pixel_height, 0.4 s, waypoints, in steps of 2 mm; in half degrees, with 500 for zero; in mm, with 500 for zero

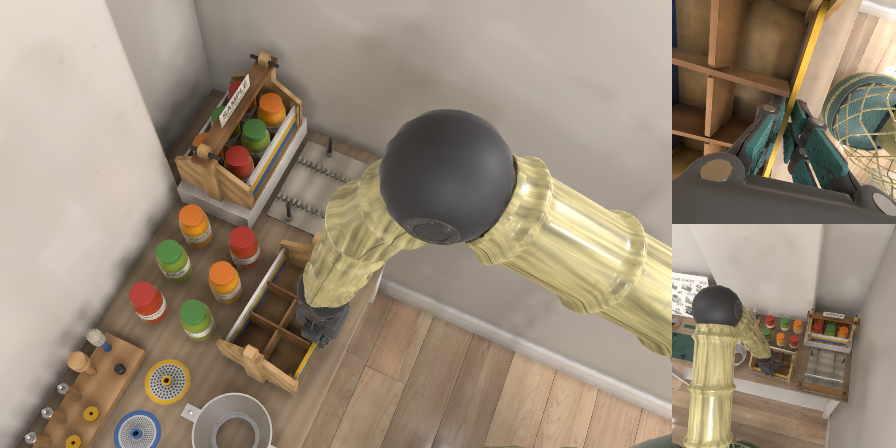R 16 1170 337, -1 100 0, 88 1 -47, 11. Camera 2003, 3 90 43, 100 -4 0

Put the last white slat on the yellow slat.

R325303463500500499500
